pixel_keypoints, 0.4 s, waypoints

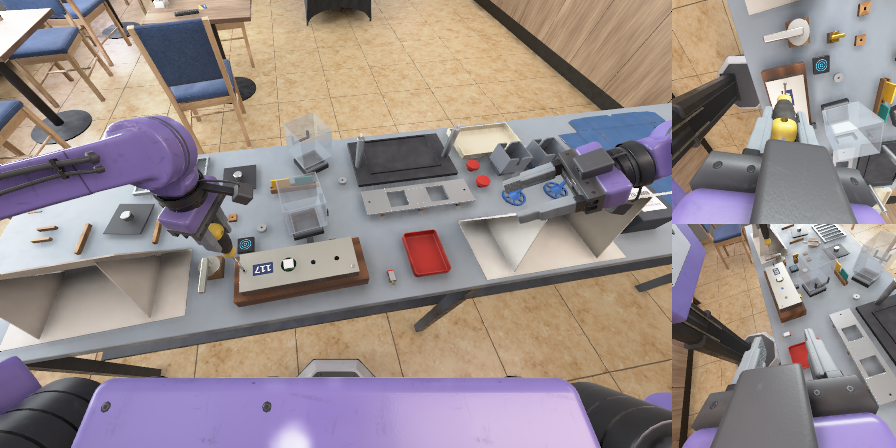R 315 -42 454, -82 31 48, 0 -84 54, 56. L -224 24 498, -1 54 84, 21 -82 53, 32. Base. Head 0 57. Camera 682, 0 -54 -84

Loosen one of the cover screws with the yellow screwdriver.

R771420500689490502672438501 L348452484389503476369524499 B500500501 E501496
